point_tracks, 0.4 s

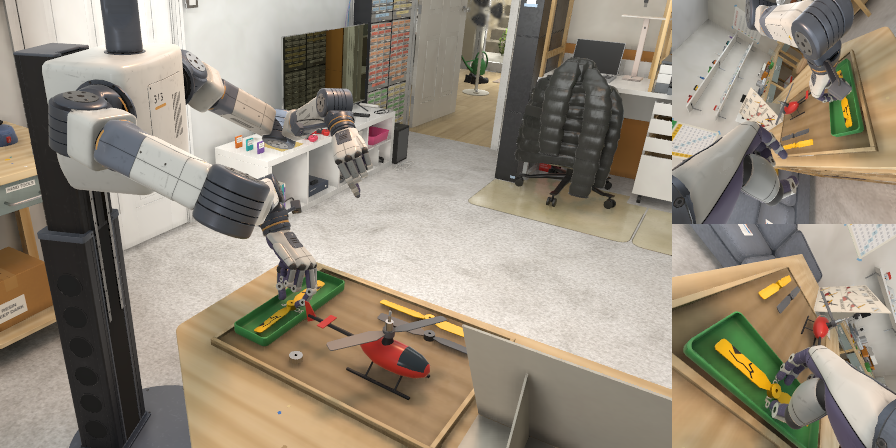R -91 152 1236, -19 97 18, 84 25 -48, 30, tips 15 24 125, 24 70 125, 6 70 125, -10 41 66, -21 39 60. L 46 -77 1349, 35 91 21, 5 -25 97, 16, tips 15 -25 124, 15 -69 125, 7 -43 73, -10 -41 65, -21 -39 59. Base. Camera 1521, 3 -91 -42
0: (301.3, 240.5, 1.214)
1: (281.3, 292.3, 1.248)
2: (300.8, 299.9, 1.224)
3: (0.015, 0.024, 0.125)
4: (0.024, 0.070, 0.125)
5: (0.006, 0.070, 0.125)
6: (-0.010, 0.041, 0.066)
7: (-0.021, 0.039, 0.060)
10: (336.6, 139.1, 1.323)
11: (355.4, 187.5, 1.366)
12: (355.2, 190.5, 1.332)
13: (0.015, -0.025, 0.124)
14: (0.015, -0.069, 0.125)
15: (0.007, -0.043, 0.073)
16: (-0.010, -0.041, 0.065)
17: (-0.021, -0.039, 0.059)
base: (0.000, 0.000, 0.000)

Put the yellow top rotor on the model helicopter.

0: (306.8, 231.3, 1.196)
1: (296.9, 287.1, 1.230)
2: (320.0, 289.6, 1.212)
4: (0.024, 0.069, 0.125)
10: (336.6, 139.0, 1.323)
11: (355.3, 187.4, 1.367)
12: (355.1, 190.4, 1.331)
15: (0.007, -0.043, 0.074)
